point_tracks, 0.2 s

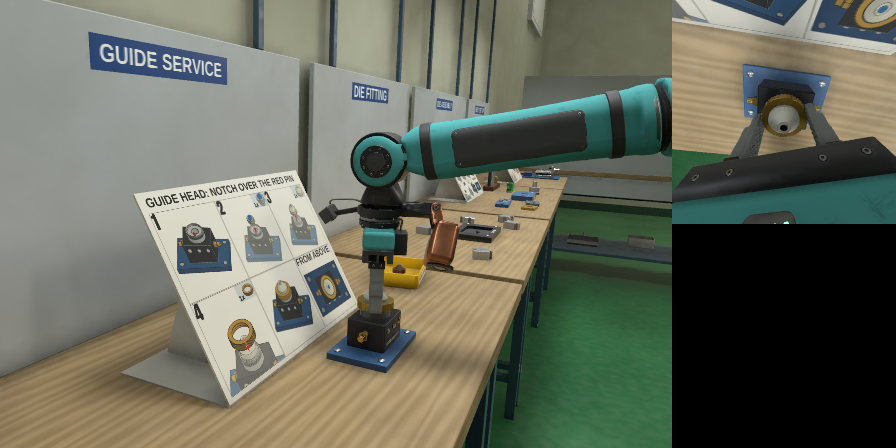R 64 120 841, -3 98 19, 9 -19 98, 57. Camera 368, 3 -98 -20
0: (378.1, 224.7, 0.818)
1: (374.3, 305.6, 0.803)
2: (374.9, 289.8, 0.879)

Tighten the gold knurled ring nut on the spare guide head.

0: (377.9, 224.8, 0.818)
1: (377.4, 307.4, 0.796)
2: (372.0, 288.4, 0.887)
